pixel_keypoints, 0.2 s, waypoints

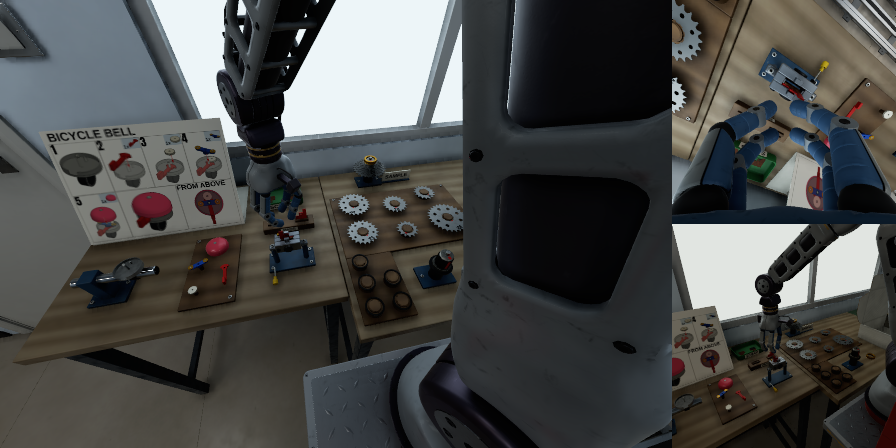R -130 -23 525, 0 69 72, -70 51 -50, 13, tips 19 -15 147, 18 14 147, -18 14 147, -18 -14 146. Base. Camera 504, 0 -68 -73

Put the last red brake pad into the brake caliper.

R438413520456475512439482522t500500499i500500500m500500500r500500500 B500500500
